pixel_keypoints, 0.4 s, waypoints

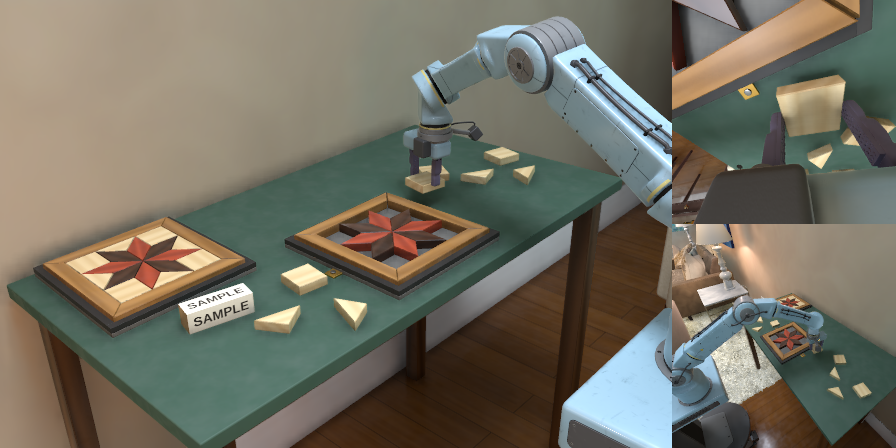R 201 -92 1525, 4 90 44, -55 -35 76, 57. Base. Camera 659, -4 -90 -44

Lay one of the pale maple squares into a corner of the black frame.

R566368459579461464554447457 B500500500
